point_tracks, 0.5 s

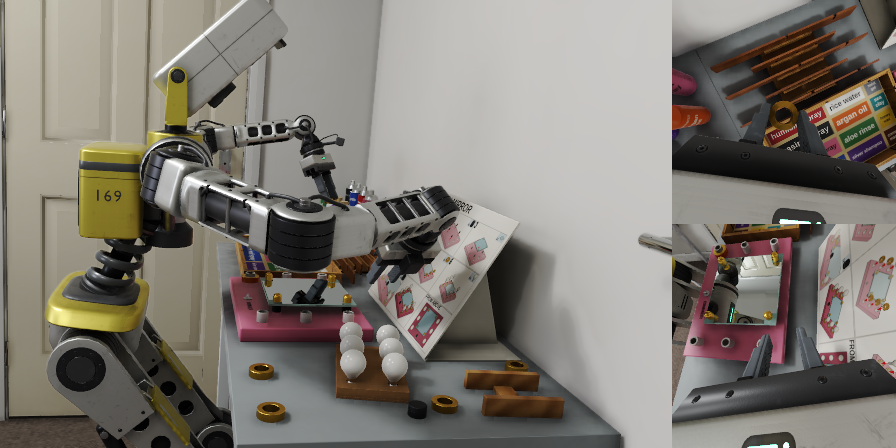R 88 97 1217, -36 58 73, 89 -1 45, 35. L -17 -77 1833, 35 93 -4, -44 13 -89, 38. Base. Camera 430, 8 -98 -18
0: (410.8, 238.5, 1.130)
1: (369.3, 275.5, 1.205)
2: (394.7, 274.3, 1.229)
10: (313.8, 155.9, 1.838)
11: (324.2, 196.7, 1.808)
12: (333.5, 194.7, 1.859)
base: (0.000, 0.000, 0.000)

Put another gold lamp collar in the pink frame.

10: (307.6, 165.7, 1.741)
11: (311.6, 208.9, 1.702)
12: (326.0, 207.9, 1.738)
